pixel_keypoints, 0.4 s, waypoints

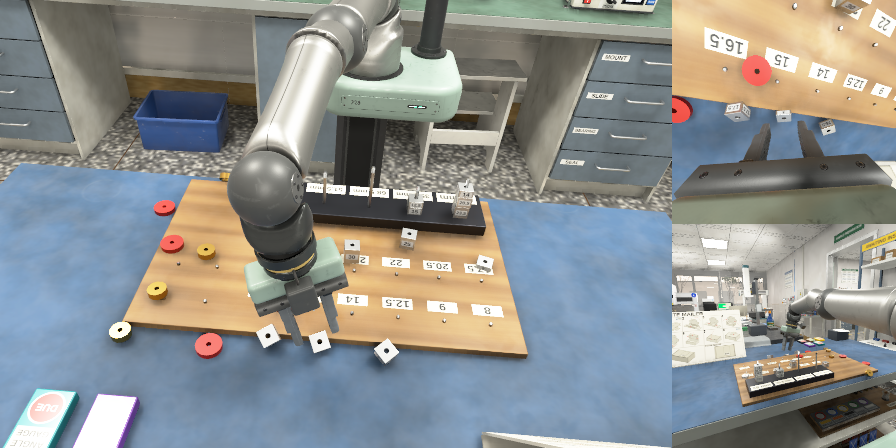R -28 135 655, 20 77 61, 94 -32 9, 38. Base. Camera 579, 5 -76 -65

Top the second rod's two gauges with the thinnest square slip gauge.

R461576530461681527502660527 B500500500
